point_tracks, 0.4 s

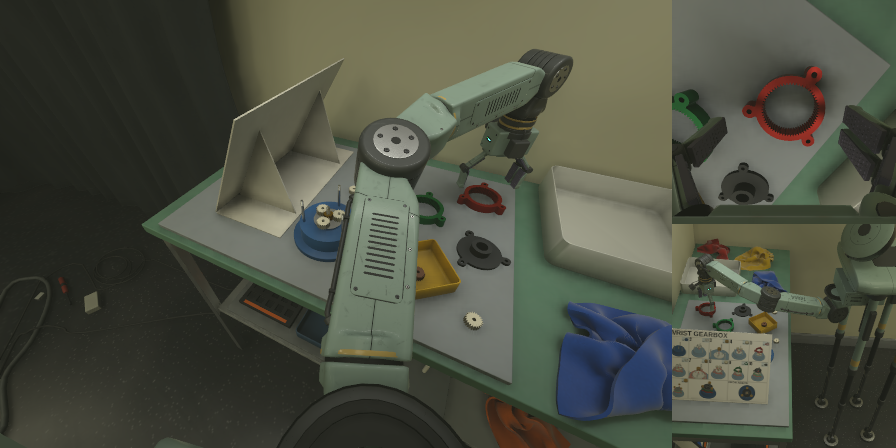R 369 -98 651, 0 71 71, 100 -5 5, 118. Base. Head 18 45. Camera 459, 0 -71 -71
0: (506.9, 137.9, 0.566)
1: (457.3, 184.6, 0.648)
2: (511.6, 182.3, 0.654)
base: (0.000, 0.000, 0.000)
head: (0.314, 0.786)

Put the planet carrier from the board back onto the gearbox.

0: (501.5, 148.7, 0.585)
1: (454.0, 192.7, 0.666)
2: (506.8, 190.4, 0.673)
head: (0.313, 0.786)
